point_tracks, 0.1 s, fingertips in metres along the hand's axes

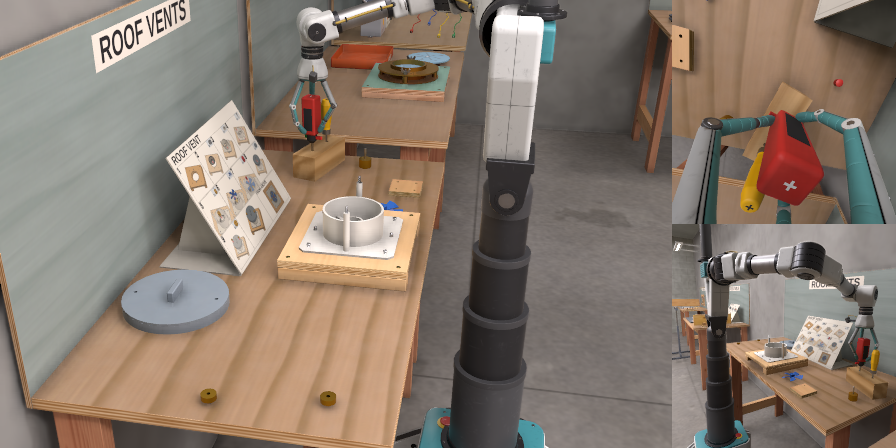R -65 -267 2199, -1 90 44, -89 -20 41, 37, tips 0 -21 196, 24 13 198, -24 13 198. Base. Camera 850, 0 -90 -43
0: (311.5, 86.0, 2.147)
1: (320.8, 129.3, 2.187)
2: (302.8, 126.2, 2.211)
3 thumb: (0.000, -0.021, 0.196)
4 index: (0.024, 0.013, 0.198)
5 middle: (-0.024, 0.013, 0.198)
base: (0.000, 0.000, 0.000)

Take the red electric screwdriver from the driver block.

0: (311.3, 72.7, 2.130)
1: (323.7, 117.1, 2.167)
2: (299.7, 113.1, 2.198)
3 thumb: (0.000, 0.018, 0.179)
4 index: (-0.038, -0.018, 0.160)
5 middle: (0.037, -0.019, 0.161)
